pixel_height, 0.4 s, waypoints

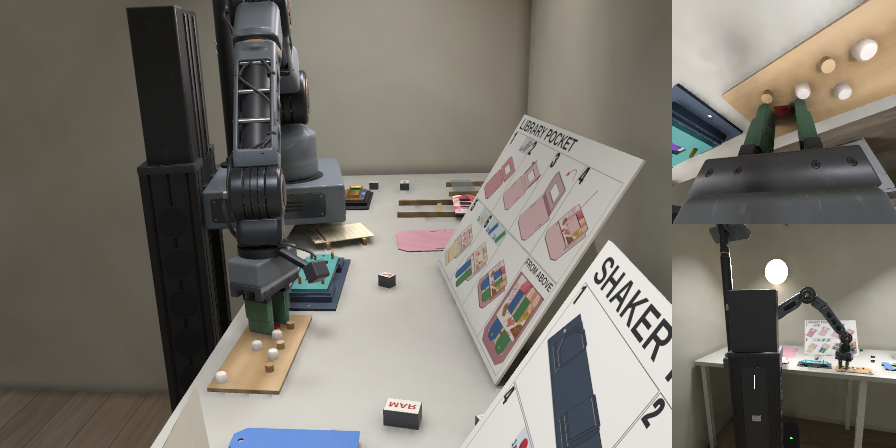R -115 382 820, 1 100 0, -48 0 -88, 28. Base. Camera 401, -1 28 96, 100 5 0

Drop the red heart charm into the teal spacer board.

R268318019500500500498 B500500500
